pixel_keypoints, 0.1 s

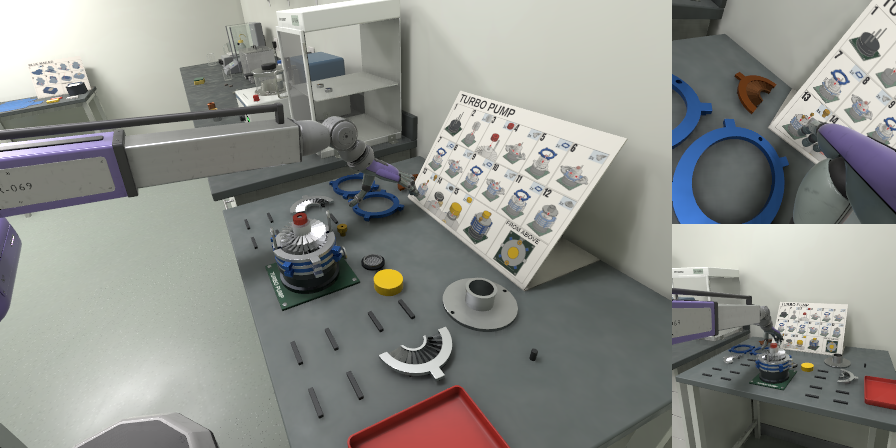R 120 -61 945, 7 84 54, 95 -22 23, 93, tips 14 -37 106, 21 130 100, 4 126 107, -14 128 103, -33 116 86. Base. Camera 516, -11 -84 -54

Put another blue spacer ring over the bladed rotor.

Rt501500499i501501498m500506496r502505496l501508490 B500500500
